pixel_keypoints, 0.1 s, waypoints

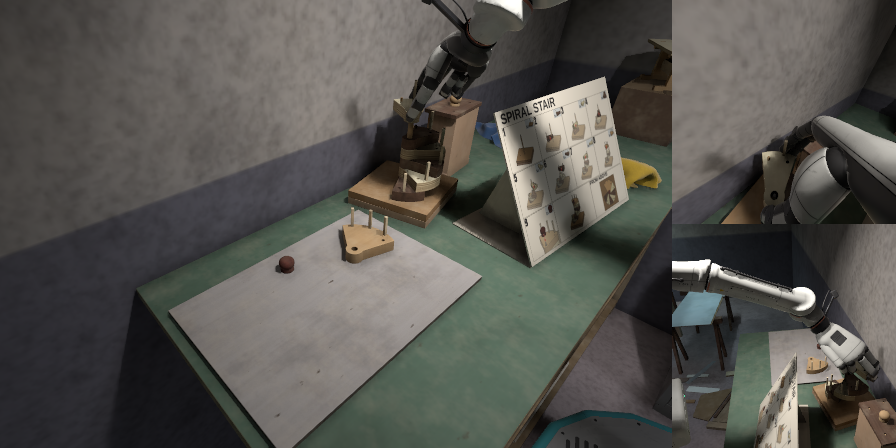R 180 -268 876, -43 66 61, 29 -54 79, 93, tips 21 10 177, 34 124 178, 9 124 178, -15 61 80, -31 60 72. Base. Camera 1349, -1 -83 -56

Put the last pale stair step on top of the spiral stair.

R609261514575344520581323506t501530497i499484499m500483498r500500500l501500500 B500500500
